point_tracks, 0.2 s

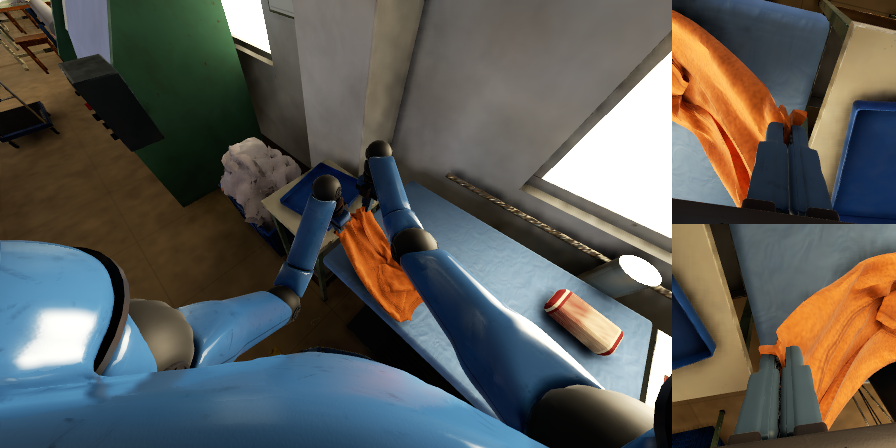R 115 -65 839, -6 66 75, 72 55 -43, 6. L 11 14 783, 16 47 87, -72 -55 43, 5. Base. Head 10 55. Camera 1682, 0 -57 -82
0: (371.5, 180.0, 0.749)
1: (363.1, 204.0, 0.844)
2: (368.4, 207.5, 0.833)
10: (332.4, 208.8, 0.679)
11: (335.6, 224.9, 0.788)
12: (340.7, 228.9, 0.778)
base: (0.000, 0.000, 0.000)
head: (0.176, 0.961)

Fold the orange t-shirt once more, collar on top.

0: (371.8, 180.6, 0.751)
1: (363.2, 204.5, 0.846)
2: (368.8, 208.2, 0.835)
10: (332.7, 209.7, 0.680)
11: (336.3, 225.9, 0.789)
12: (340.5, 229.1, 0.780)
